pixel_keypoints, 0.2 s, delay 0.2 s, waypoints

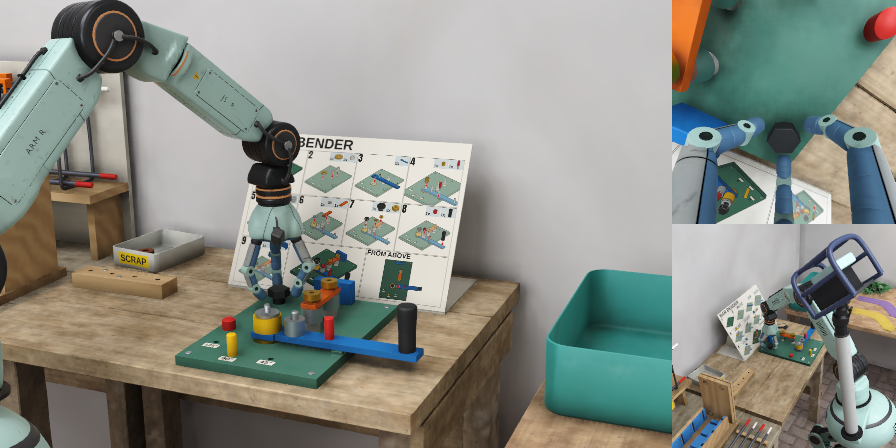R -98 108 1676, 3 97 26, -91 -8 40, 50, tips 0 -32 146, 29 16 146, -29 17 146. Base. Camera 570, -2 -96 -26

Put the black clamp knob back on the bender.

R438491500457595501427590498t500506500i495497500m504497500 B500500500
